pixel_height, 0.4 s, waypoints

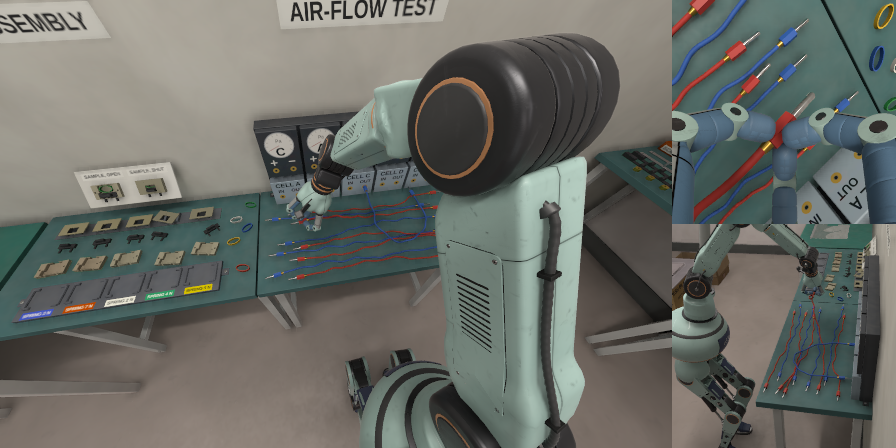R -100 540 406, -42 91 -3, -51 -21 84, 9, tips 0 -15 133, 7 4 130, -12 7 133. Base. Head -10 54. Camera 693, 0 81 59, 100 0 0

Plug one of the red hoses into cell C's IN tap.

R317218168506532495491t500506496i500500502m507491492 B500500500 E499499
